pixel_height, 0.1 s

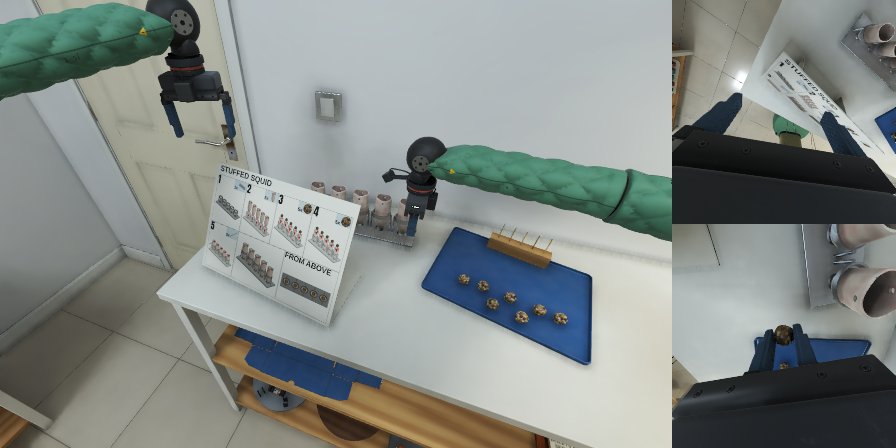R 205 513 610, 0 100 -1, 34 1 94, 26. L -298 263 655, 0 100 0, 100 0 0, 110. Base. Camera 637, 0 63 77, 100 0 0

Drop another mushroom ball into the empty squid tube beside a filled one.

R398212144501500500499 L204130374500500500500 B500500500
